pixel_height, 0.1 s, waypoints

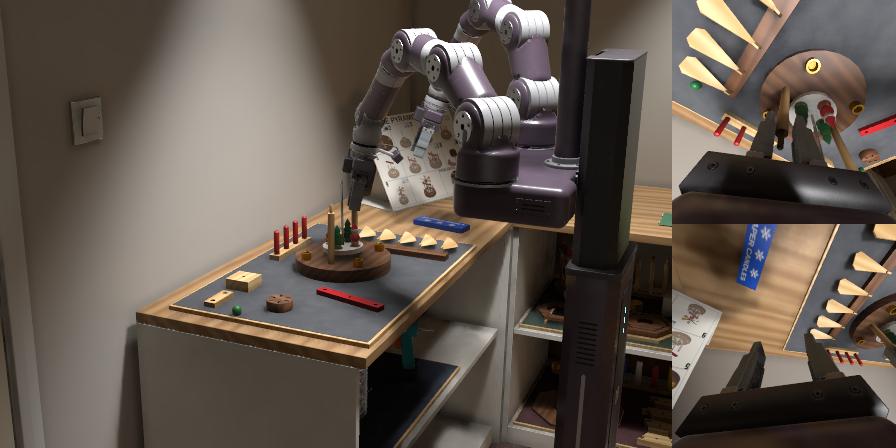R 228 495 2426, -34 94 0, 0 0 -100, 56. L 46 572 2141, -17 99 -1, 7 0 -100, 26. Base. Camera 728, 0 28 96, 100 0 0

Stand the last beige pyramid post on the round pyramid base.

R417149233500499499500 L353203155500500500505
